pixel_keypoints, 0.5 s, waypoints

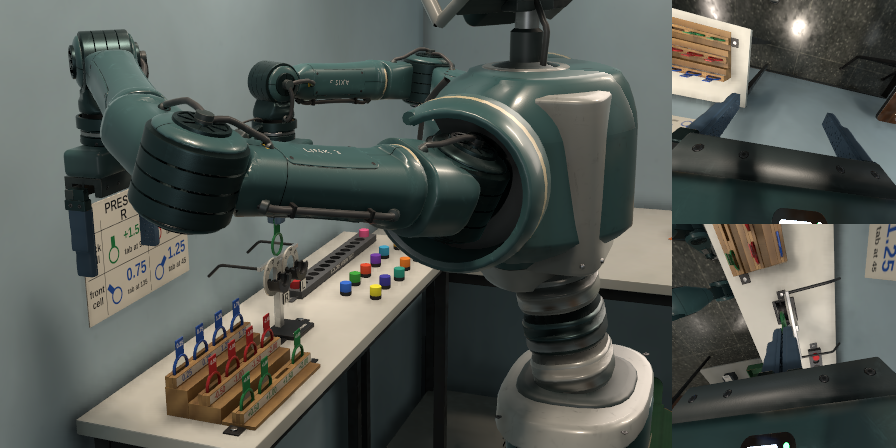R -93 -14 1568, 1 96 27, -93 -10 37, 1. L -239 28 1108, 2 96 27, -38 25 -89, 110. Base. Camera 614, -2 -96 -27

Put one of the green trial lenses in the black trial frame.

R437406506443518507434516506
